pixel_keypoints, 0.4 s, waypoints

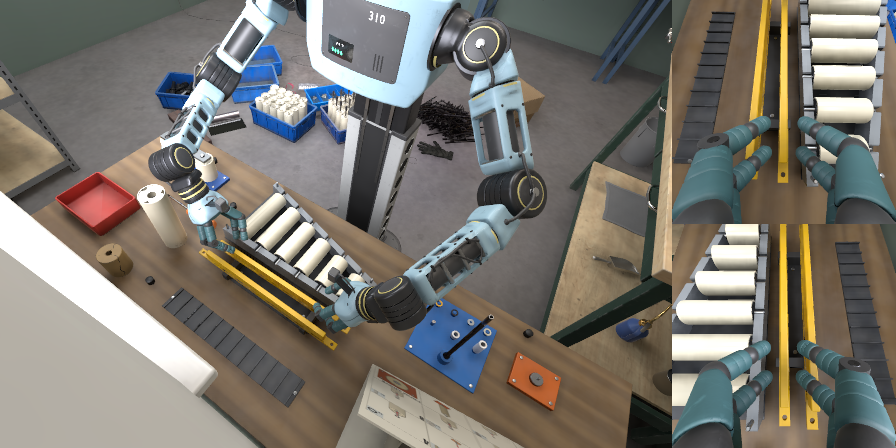R -247 41 814, 42 76 49, -55 65 -53, 26, tips 19 -21 131, 19 21 131, -19 21 131, -19 -21 131. L -14 174 734, -54 21 82, 55 -65 53, 27, tips 19 22 131, 19 -22 131, -19 -22 131, -19 21 131. Base. Camera 1555, 7 -60 -80

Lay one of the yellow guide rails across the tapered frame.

R369475525t500499500i500500499m500500500r500499500 L523624530497615523486636529t500499500i500500500m500500500r500500500 B500500500
